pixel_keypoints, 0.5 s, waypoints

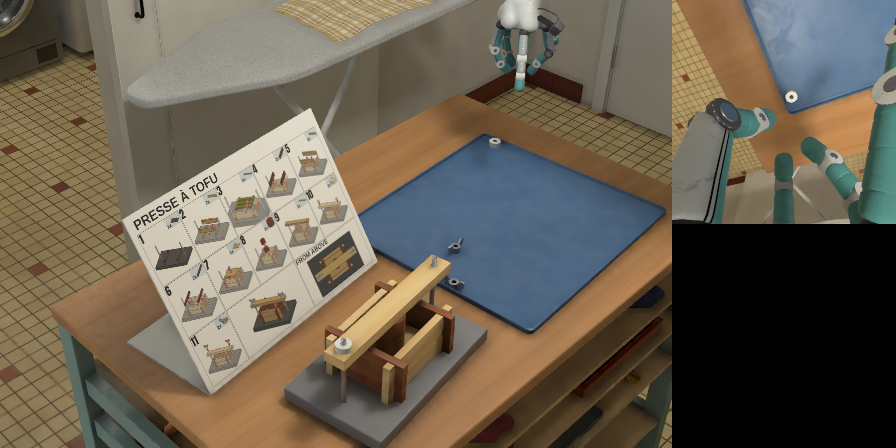R 363 -315 1942, 0 81 58, -89 -26 37, 34, tips 0 -25 146, 111 -36 130, 14 20 146, -15 20 146, -112 -37 129. Base. Camera 1086, -1 -81 -59

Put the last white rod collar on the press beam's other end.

R682227522687312522665305521t500500500i501500500m500500500r500500500l500500500 B500500500
